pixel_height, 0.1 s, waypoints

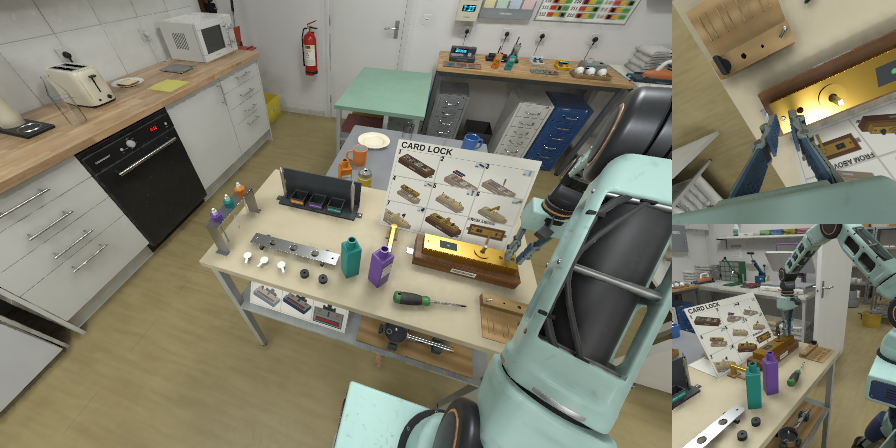R 515 590 426, 0 100 0, -89 0 45, 19. Base. Camera 682, 0 73 68, 100 0 0

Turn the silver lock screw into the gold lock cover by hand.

R515255090500389500500 B500500500
